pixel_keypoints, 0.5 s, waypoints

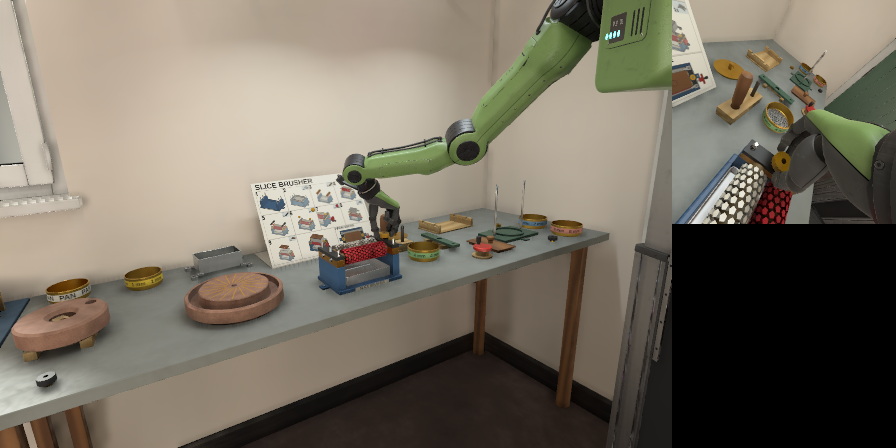R 140 26 1132, 3 98 22, 85 -14 50, 30, tips 14 26 124, 23 71 126, 6 71 126, -10 43 55. Base. Camera 438, -5 -97 -25

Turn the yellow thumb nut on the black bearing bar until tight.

R546452505547514486545509515t501498500i500499500m500499500r500497509 B500500500
